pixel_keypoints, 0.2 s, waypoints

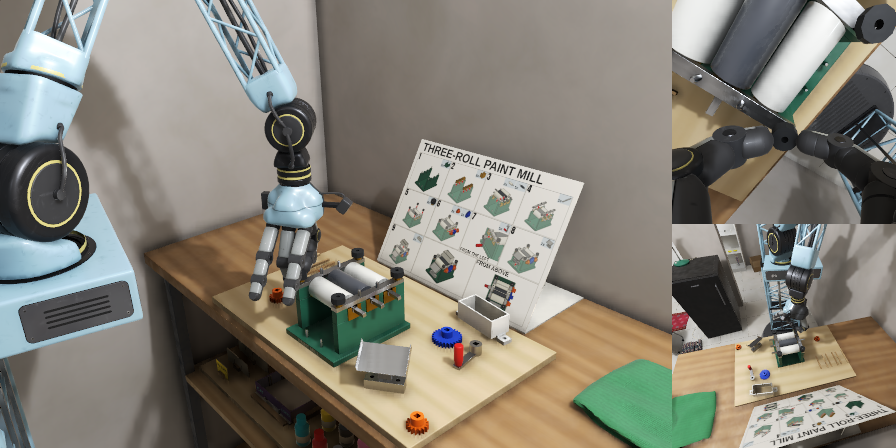R -66 89 1233, 4 93 36, -33 36 -87, 19, tips 0 -22 164, 30 124 157, 0 21 165, -30 126 155. Base. Camera 720, -6 -91 -41

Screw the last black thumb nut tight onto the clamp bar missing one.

R461482500468568493459575508t500502499i500500501m500498500r500499501 B500500500
